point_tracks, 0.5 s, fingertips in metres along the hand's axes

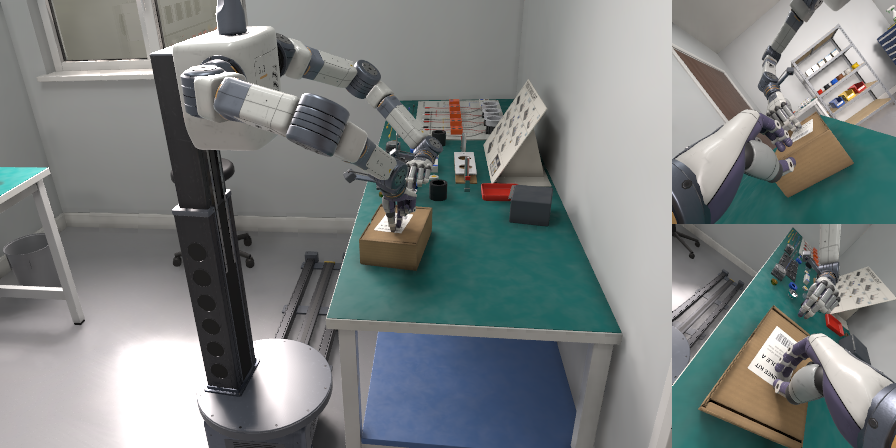R 154 2 1506, 7 89 45, 32 -45 84, 9, tips 15 35 124, 24 59 125, 6 59 126, -10 40 66, -21 39 59. L 213 -86 1662, -19 94 -28, 27 33 91, 15, tips 15 -32 124, 23 -62 125, 7 -62 126, -10 -40 66, -21 -39 59. Base. Camera 764, -6 -90 -44
0: (392.1, 181.9, 1.452)
1: (391.9, 226.3, 1.494)
2: (394.5, 221.4, 1.518)
3 thumb: (0.015, 0.035, 0.124)
4 index: (0.024, 0.059, 0.125)
5 middle: (0.006, 0.059, 0.126)
6 ring: (-0.010, 0.040, 0.066)
7 little: (-0.021, 0.039, 0.059)
10: (414.1, 156.4, 1.696)
11: (408.9, 195.9, 1.678)
12: (407.0, 191.4, 1.646)
13 thumb: (0.015, -0.032, 0.124)
14 index: (0.023, -0.062, 0.125)
15 middle: (0.007, -0.062, 0.126)
16 ring: (-0.010, -0.040, 0.066)
17 little: (-0.021, -0.039, 0.059)
base: (0.000, 0.000, 0.000)

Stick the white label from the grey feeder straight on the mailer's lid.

0: (392.7, 181.9, 1.463)
1: (392.0, 226.1, 1.504)
2: (394.5, 221.3, 1.528)
3 thumb: (0.014, 0.035, 0.124)
5 middle: (0.007, 0.059, 0.125)
10: (412.5, 170.5, 1.708)
11: (407.5, 209.9, 1.690)
12: (405.6, 205.6, 1.658)
14 index: (0.023, -0.063, 0.125)
17 little: (-0.021, -0.040, 0.059)
